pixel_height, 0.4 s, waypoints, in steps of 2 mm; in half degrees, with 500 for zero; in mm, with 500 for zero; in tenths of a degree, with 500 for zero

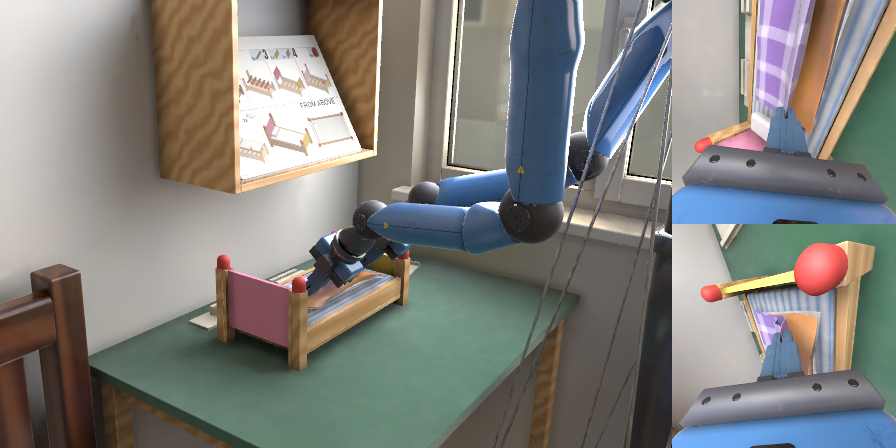R 80 542 1488, -52 76 38, 62 65 -45, 2. L -39 542 1323, -52 77 38, 62 64 -45, 3. Base. Camera 1399, 1 29 96, 100 -2 0

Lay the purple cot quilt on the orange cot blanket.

R370265424500500499498 L316291424500500500503 B500499500
